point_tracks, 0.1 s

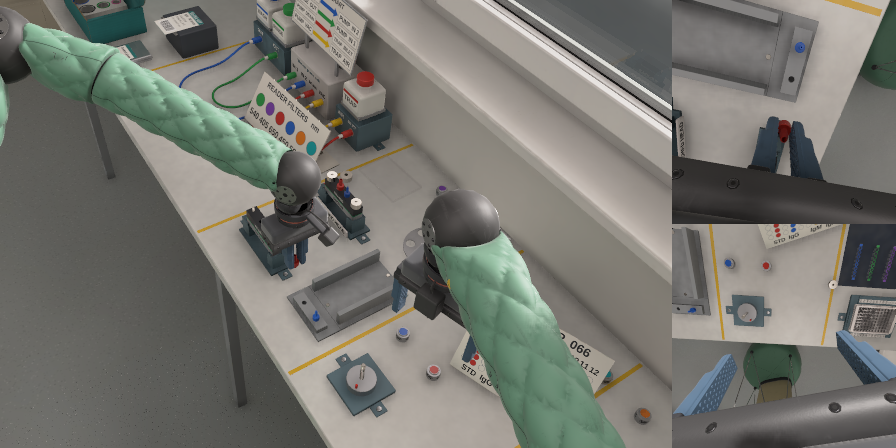R 136 143 929, -4 67 74, 75 51 -42, 110. L -76 65 1242, -4 67 74, -84 38 -38, 14. Camera 1072, 4 -67 -74
0: (446.9, 272.6, 0.840)
1: (395.7, 299.9, 0.956)
2: (471.8, 353.4, 0.902)
10: (293.7, 214.1, 1.153)
11: (286.3, 261.7, 1.236)
12: (302.1, 254.5, 1.249)

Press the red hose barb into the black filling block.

0: (446.3, 271.6, 0.842)
1: (395.1, 299.2, 0.958)
2: (471.2, 352.5, 0.903)
10: (278.6, 189.8, 1.184)
11: (275.4, 236.5, 1.269)
12: (284.6, 232.5, 1.276)
